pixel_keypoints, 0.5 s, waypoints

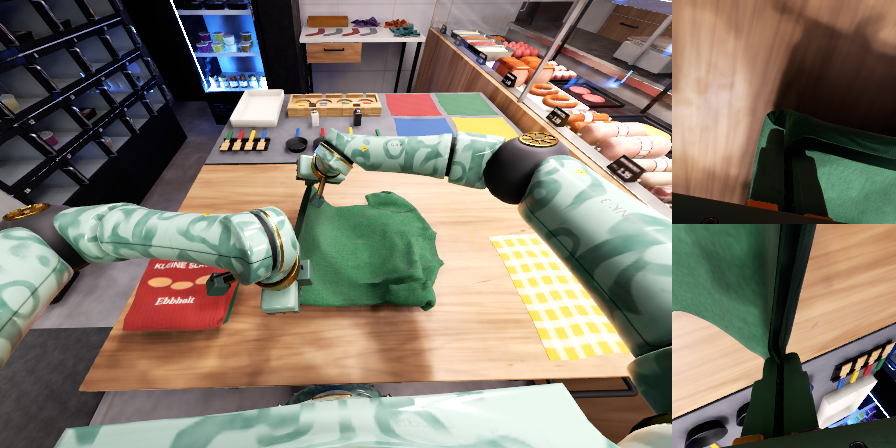R -72 -120 627, -37 9 92, -93 -4 -37, 3. L -78 128 434, 5 50 86, -6 -86 51, 3. Base. Head -4 52. Camera 1352, 0 -62 -78

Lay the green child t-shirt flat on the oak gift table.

R465449607456462582451461587 L415598645433612609433624619 B500500500
